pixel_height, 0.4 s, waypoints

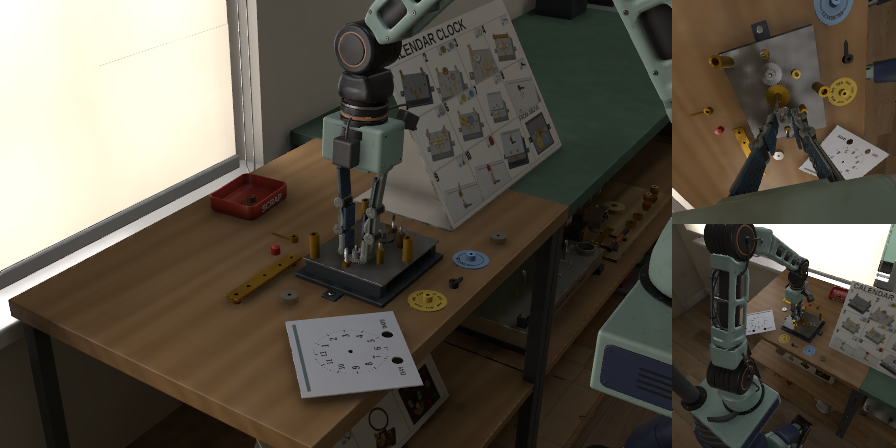R 28 613 1116, -4 100 -6, 82 0 -57, 24. Base. Camera 671, 0 46 89, 100 0 0

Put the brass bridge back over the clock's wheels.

R351213104500500500510 B500500500
